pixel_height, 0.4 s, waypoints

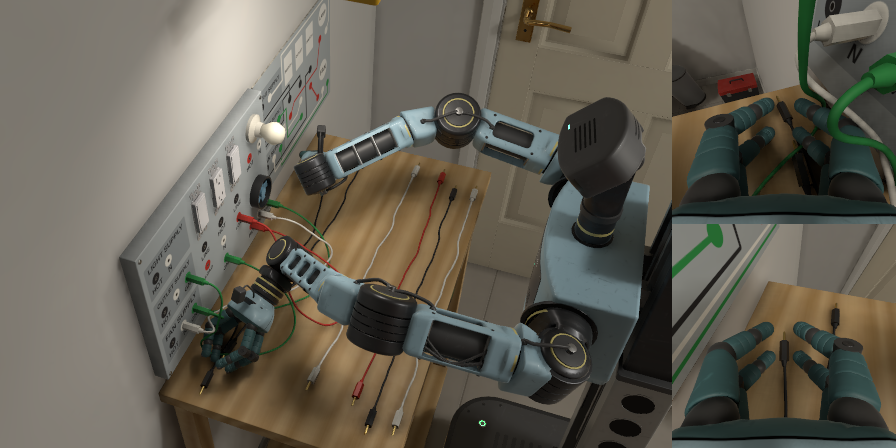R -24 1115 1293, 7 57 82, 100 0 -8, 19, tips 19 -18 131, 19 18 131, -19 18 131, -19 -18 131. L -206 1133 772, -57 45 -69, -77 1 64, 20, tips 19 18 131, 19 -18 131, -19 -18 131, -19 18 131. Base. Camera 1169, 0 71 70, 100 0 0

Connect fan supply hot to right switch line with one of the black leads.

R323161054500500500499t500500500i500500500m500500500r500500500 L213355036500501500499t500499501i500499500m500500500r500500500 B500500500
